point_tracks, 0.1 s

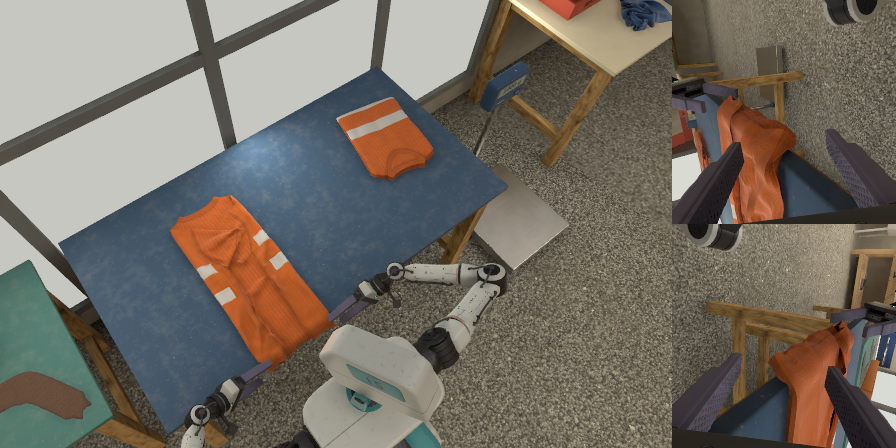R 6 319 1750, -75 63 20, -42 -23 -88, 90. L -233 477 1653, 61 -27 75, -36 75 56, 89. Base. Camera 1684, 3 -49 -87
0: (363.8, 295.9, 1.726)
1: (343.4, 318.5, 1.798)
2: (329.8, 316.4, 1.702)
10: (233.5, 392.1, 1.563)
11: (257.3, 382.4, 1.683)
12: (266.8, 362.5, 1.622)
base: (0.000, 0.000, 0.000)

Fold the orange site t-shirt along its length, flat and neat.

0: (362.3, 296.8, 1.728)
1: (342.0, 319.4, 1.800)
2: (328.3, 317.4, 1.703)
10: (235.0, 390.8, 1.568)
11: (258.6, 381.3, 1.688)
12: (268.1, 361.4, 1.627)
